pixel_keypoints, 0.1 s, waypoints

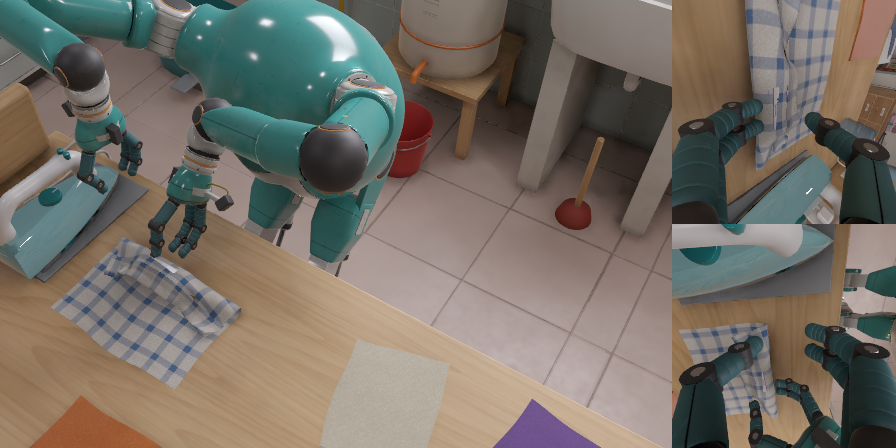R -388 -85 1298, 0 65 76, 57 -62 54, 42, tips 0 -30 146, 12 29 147, -12 29 147. L -286 40 1269, -37 90 22, -43 4 -90, 41, tips 0 30 145, 12 -29 147, -12 -28 147. Base. Camera 1052, 0 -66 -75

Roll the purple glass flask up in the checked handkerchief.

R263350500265444499293410501t500500499i500500500m500500500 L357451511325547514345542509t500500500i500500500m500500500 B500500500
